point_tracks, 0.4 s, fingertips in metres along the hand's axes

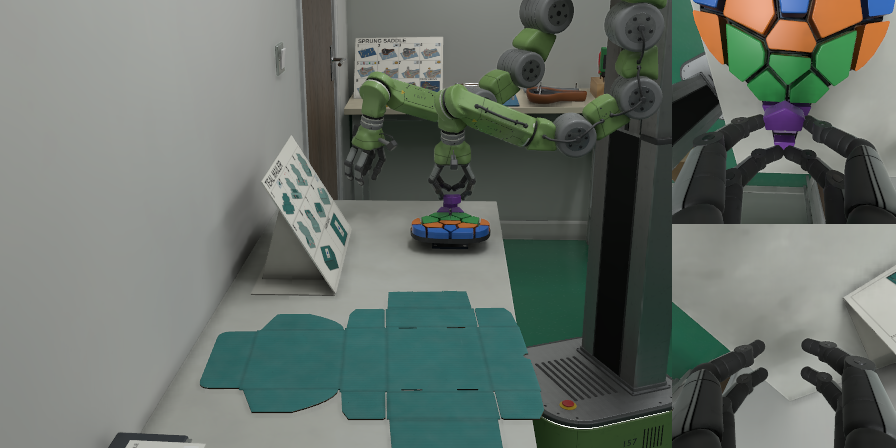R 75 -133 2301, -14 87 47, -64 28 -71, 40, tips 18 -28 146, 18 28 146, -18 27 146, -18 -28 146. L 303 -85 2171, 6 84 53, -99 0 12, 38, tips 19 27 146, 18 -27 146, -18 -7 141, -18 8 141. Base. Camera 769, -3 -94 -34
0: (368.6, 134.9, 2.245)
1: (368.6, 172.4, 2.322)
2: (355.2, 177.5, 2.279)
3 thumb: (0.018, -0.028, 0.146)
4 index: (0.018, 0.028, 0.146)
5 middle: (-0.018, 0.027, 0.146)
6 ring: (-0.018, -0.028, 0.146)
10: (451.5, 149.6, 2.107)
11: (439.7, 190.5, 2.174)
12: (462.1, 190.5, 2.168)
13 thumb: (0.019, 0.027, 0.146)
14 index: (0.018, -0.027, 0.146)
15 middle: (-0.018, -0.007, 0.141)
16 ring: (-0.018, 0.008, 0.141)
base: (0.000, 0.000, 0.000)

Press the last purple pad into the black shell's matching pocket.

0: (361.9, 135.8, 2.261)
1: (361.7, 172.9, 2.339)
2: (348.3, 178.0, 2.296)
5 middle: (-0.018, 0.028, 0.146)
10: (449.4, 150.6, 2.169)
11: (440.7, 190.2, 2.237)
12: (456.9, 190.2, 2.232)
13 thumb: (0.019, 0.011, 0.141)
14 index: (0.018, -0.006, 0.139)
16 ring: (-0.018, 0.007, 0.141)
